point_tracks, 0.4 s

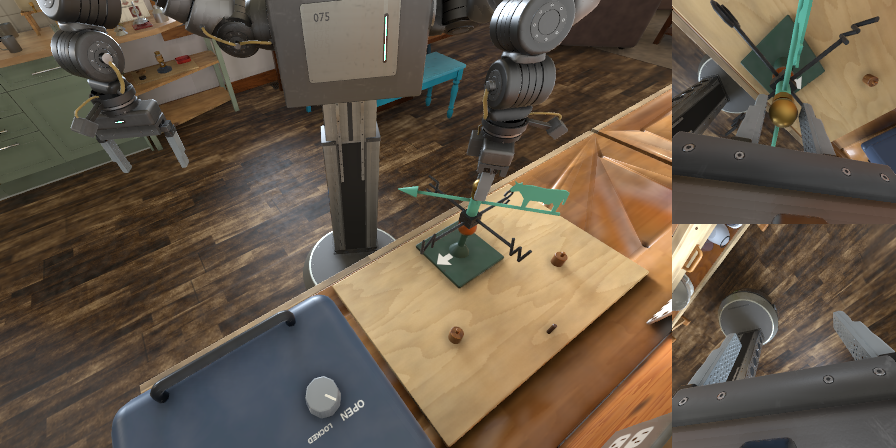R -372 -125 660, 7 67 74, -100 9 2, 110. L 290 -74 643, 7 67 74, -35 71 -61, 39. Camera 679, -7 -67 -74
0: (119.9, 106.8, 0.571)
1: (184.5, 158.9, 0.659)
2: (121.8, 164.6, 0.661)
10: (499.2, 132.8, 0.555)
11: (479.8, 195.4, 0.625)
12: (482.0, 176.6, 0.661)

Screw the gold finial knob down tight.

0: (119.9, 106.8, 0.572)
1: (184.5, 159.0, 0.659)
2: (121.8, 164.7, 0.661)
10: (498.4, 132.0, 0.555)
11: (493.3, 192.5, 0.627)
12: (468.2, 177.8, 0.661)
